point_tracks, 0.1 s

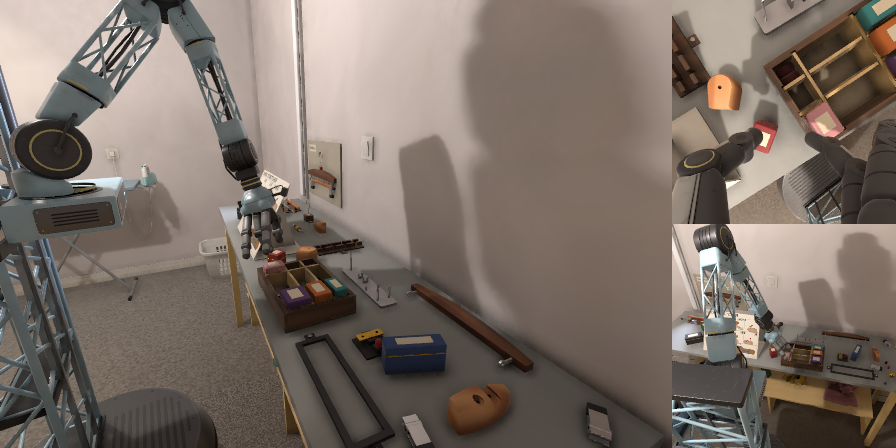R -196 54 1004, 31 92 23, -18 30 -94, 56, tips 0 -41 176, 30 121 160, 0 39 178, -30 125 157. Camera 463, -2 -95 -30
0: (258.8, 204.3, 0.977)
1: (277.0, 236.1, 1.040)
2: (268.1, 244.5, 0.969)
3: (0.000, -0.041, 0.176)
4: (0.030, 0.121, 0.160)
5: (0.000, 0.039, 0.178)
6: (-0.030, 0.125, 0.157)

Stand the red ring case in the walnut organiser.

0: (261.6, 203.9, 1.013)
1: (280.5, 235.4, 1.067)
2: (267.2, 243.2, 0.999)
4: (0.030, 0.126, 0.156)
